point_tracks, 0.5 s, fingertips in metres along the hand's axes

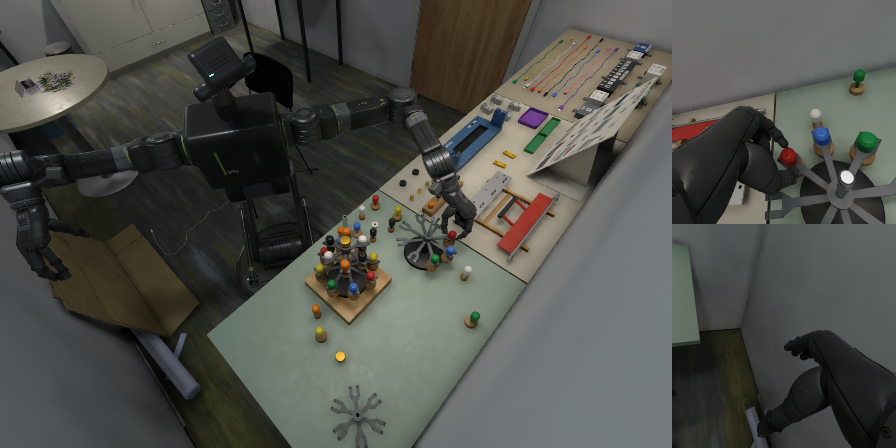R -636 72 787, 26 58 78, 5 80 -60, 96, tips 15 -12 123, 21 106 124, 4 106 125, -13 107 122, -28 104 102. L 353 27 975, -9 79 61, -90 -33 30, 18, tips 14 -24 124, 15 -69 125, 6 -45 64, -10 -42 57, -22 -41 52. Base. Camera 913, -6 -60 -80
0: (24.1, 224.5, 0.694)
1: (83.6, 233.3, 0.822)
2: (62.5, 273.9, 0.752)
3 thumb: (0.015, -0.012, 0.123)
4 index: (0.021, 0.106, 0.124)
5 middle: (0.004, 0.106, 0.125)
6 ring: (-0.013, 0.107, 0.122)
7 little: (-0.028, 0.104, 0.102)
10: (465.7, 198.6, 0.902)
11: (446.1, 229.9, 0.980)
12: (458.7, 234.1, 0.969)
13 thumb: (0.014, -0.024, 0.124)
14 index: (0.015, -0.069, 0.125)
15 middle: (0.006, -0.045, 0.064)
16 ring: (-0.010, -0.042, 0.057)
17 little: (-0.022, -0.041, 0.052)
base: (0.000, 0.000, 0.000)

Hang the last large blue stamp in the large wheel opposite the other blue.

0: (24.0, 224.6, 0.694)
1: (83.6, 233.3, 0.822)
2: (62.5, 274.0, 0.752)
10: (463.7, 192.0, 0.888)
11: (443.7, 223.9, 0.967)
12: (456.6, 228.8, 0.953)
13 thumb: (0.014, -0.023, 0.124)
14 index: (0.015, -0.071, 0.125)
15 middle: (0.006, -0.043, 0.073)
16 ring: (-0.010, -0.041, 0.065)
17 little: (-0.021, -0.039, 0.058)
